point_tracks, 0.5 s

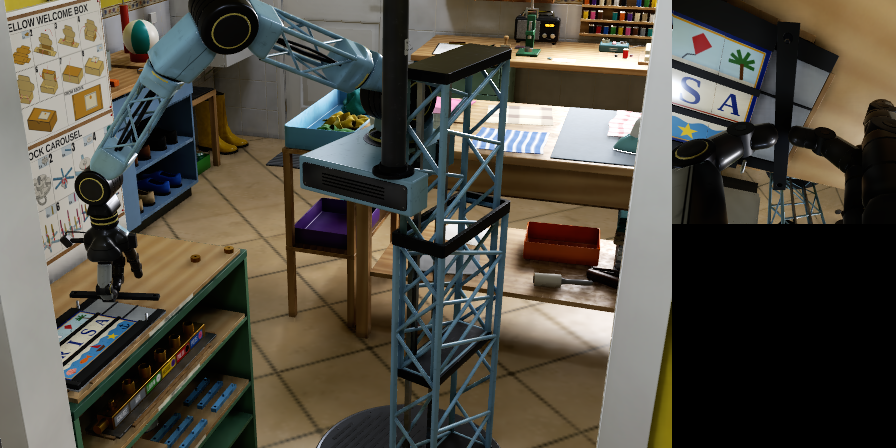R -507 158 1953, 1 90 44, 3 -44 90, 10, tips 0 -19 159, 30 101 174, 0 15 160, -30 100 174. Base. Camera 978, -1 -92 -40
0: (107.3, 245.7, 1.899)
1: (112.1, 295.4, 1.939)
2: (115.5, 288.7, 1.966)
3: (0.000, -0.019, 0.159)
4: (0.030, 0.101, 0.174)
5: (0.000, 0.015, 0.160)
6: (-0.030, 0.100, 0.174)
base: (0.000, 0.000, 0.000)

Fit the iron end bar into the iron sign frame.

0: (108.0, 247.3, 1.894)
1: (113.0, 295.9, 1.938)
2: (117.7, 291.5, 1.955)
3: (0.000, -0.012, 0.155)
4: (0.030, 0.108, 0.170)
5: (0.000, 0.005, 0.155)
6: (-0.030, 0.100, 0.175)
